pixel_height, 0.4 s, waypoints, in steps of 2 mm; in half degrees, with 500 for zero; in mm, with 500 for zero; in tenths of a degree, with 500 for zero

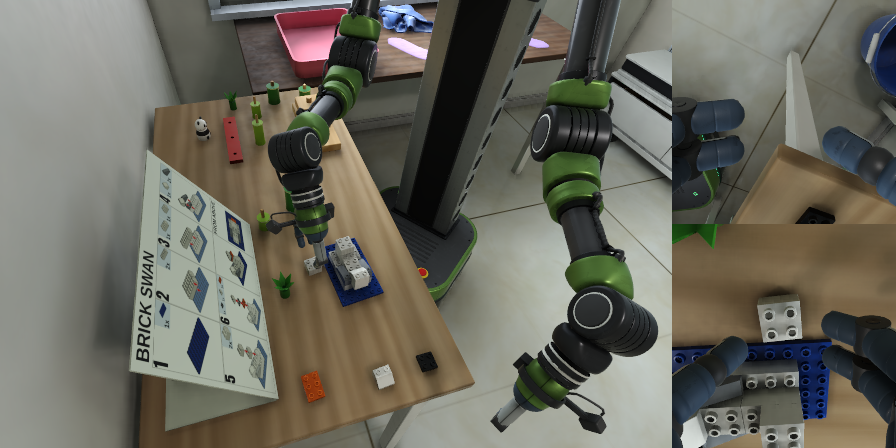R -37 649 475, -2 100 3, -41 -4 91, 45, tips 0 -31 146, 12 31 147, -12 31 147. L 314 666 177, 1 100 1, -79 2 -61, 42, tips 0 30 129, 12 -29 131, -12 -29 131. Base. Camera 1464, 2 76 65, 100 -2 0

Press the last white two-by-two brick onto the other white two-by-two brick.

R312262385500500500501t500499500i500500500m500500500 L513402399500500500501t500501500i500499500m500500500 B500500500
